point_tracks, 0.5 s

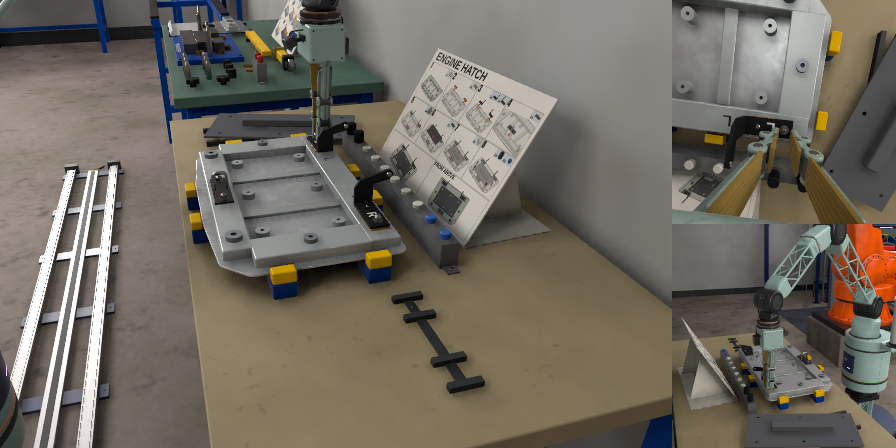R -35 -228 1382, -1 88 48, -28 -46 84, 22. Camera 558, 0 -88 -48
0: (319.9, 75.6, 1.325)
1: (322.6, 129.3, 1.364)
2: (317.9, 123.6, 1.400)

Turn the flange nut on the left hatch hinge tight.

0: (314.2, 76.6, 1.316)
1: (317.6, 130.6, 1.356)
2: (313.0, 124.8, 1.391)
